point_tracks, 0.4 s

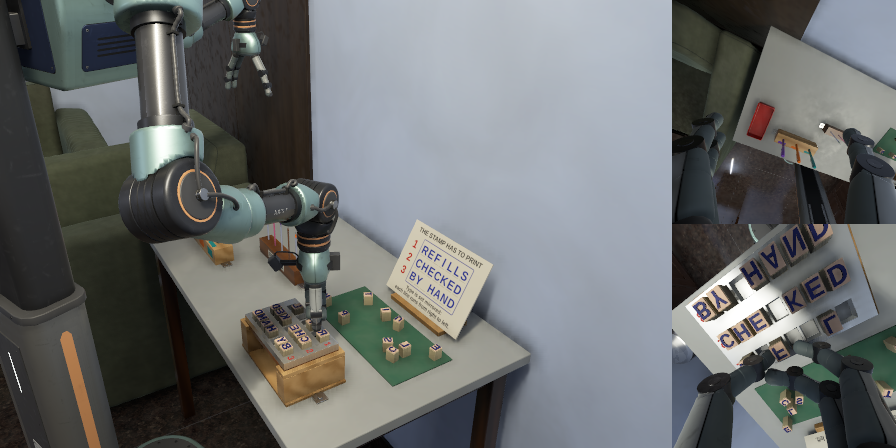R -37 176 1071, 1 92 38, -5 -38 92, 4, tips 0 -18 146, 12 18 144, -12 -12 128. L -240 -378 1577, 0 90 44, 78 27 -56, 126, tips 0 75 145, 12 -74 147, -12 -74 147. Base. Camera 733, -1 -90 -44
0: (313.5, 259.3, 1.025)
1: (315.4, 320.4, 1.060)
2: (315.1, 313.4, 1.082)
3: (0.000, -0.018, 0.146)
4: (0.012, 0.018, 0.144)
5: (-0.012, -0.012, 0.128)
10: (244.9, 41.0, 1.524)
11: (267.1, 89.8, 1.536)
12: (230.0, 82.5, 1.618)
13: (0.000, 0.075, 0.145)
14: (0.012, -0.074, 0.147)
15: (-0.012, -0.074, 0.147)
base: (0.000, 0.000, 0.000)

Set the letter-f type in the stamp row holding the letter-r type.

0: (319.3, 244.8, 1.014)
1: (321.5, 306.7, 1.050)
2: (320.2, 300.2, 1.072)
3: (0.000, -0.018, 0.145)
4: (0.012, 0.019, 0.145)
10: (244.9, 41.0, 1.524)
11: (267.1, 89.9, 1.537)
12: (230.1, 82.6, 1.618)
